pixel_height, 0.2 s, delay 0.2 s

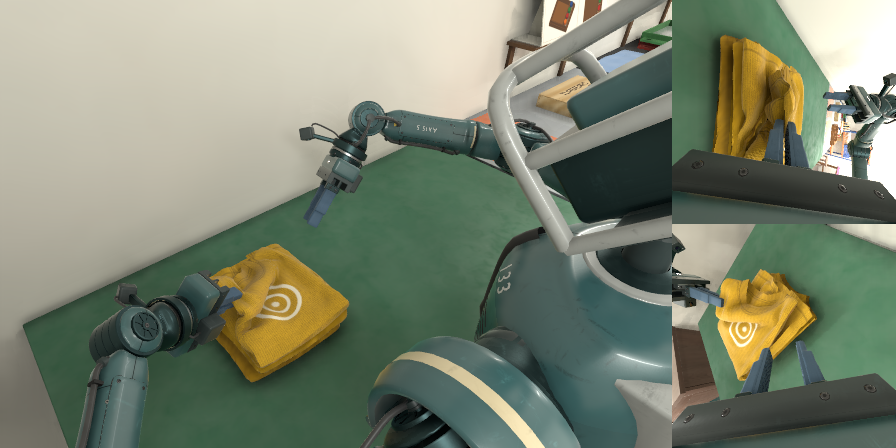R -51 515 681, -49 74 -46, -21 41 88, 34. L -172 529 492, 35 52 78, 53 -80 29, 5. Base. Camera 638, -1 62 79, 100 1 0

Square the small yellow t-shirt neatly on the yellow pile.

R306221116480523489500 L230297109500500500499
